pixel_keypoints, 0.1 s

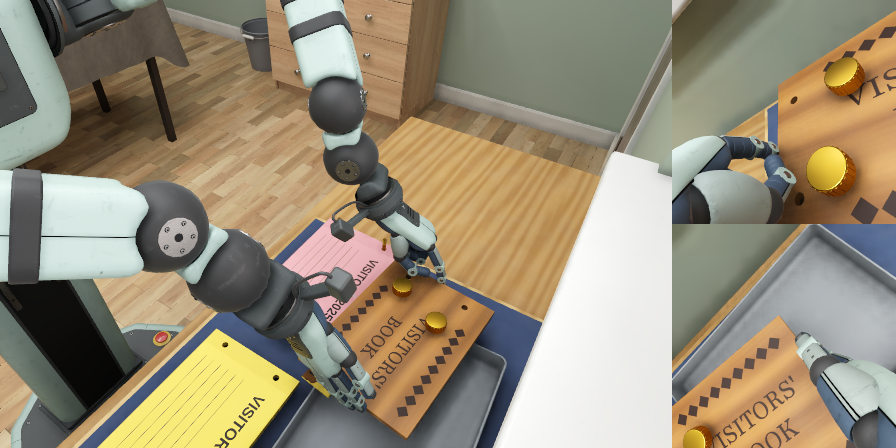R 39 120 523, 71 -9 70, -4 98 17, 25, tips 46 87 62, 22 121 81, 4 129 85, -15 122 82. L 102 72 683, -6 77 63, -99 -13 6, 0, tips 27 -66 79, 25 -93 102, 4 -34 54, -8 -31 49. Base. Camera 595, 1 -73 -68

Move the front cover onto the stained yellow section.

R480692551557623539556660537t500500500i500501499m501485514r500488511 L596483513573576510586580509t500501501i509514502m500501500r500500501 B500500500
